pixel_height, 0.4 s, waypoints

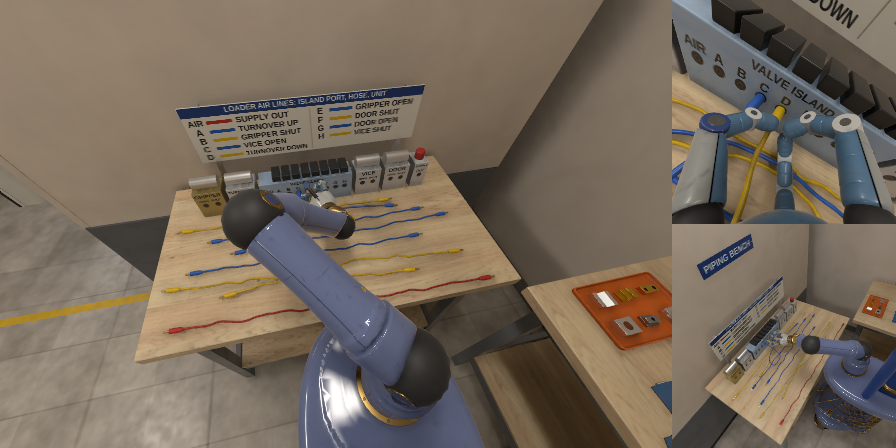R -83 632 632, -39 35 85, 92 8 39, 10, tips 0 -15 133, 7 4 127, -13 9 133. Base. Head -12 52. Camera 711, 0 79 62, 100 0 0

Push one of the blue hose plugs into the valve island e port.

R332188121479533495513t500495500i510506506m496502500 B500500500
